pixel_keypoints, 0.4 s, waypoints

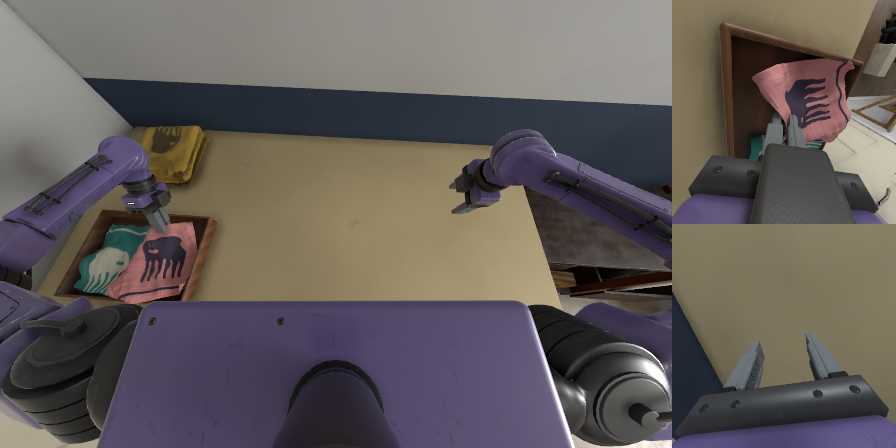R 322 -68 593, 1 22 98, -3 97 -22, 60. L -501 9 650, -3 81 58, -6 58 -81, 9. Base. Head 0 66. Camera 1485, 0 -41 -91

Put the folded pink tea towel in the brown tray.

R649432500 L317450545335503563339496548 B500500500
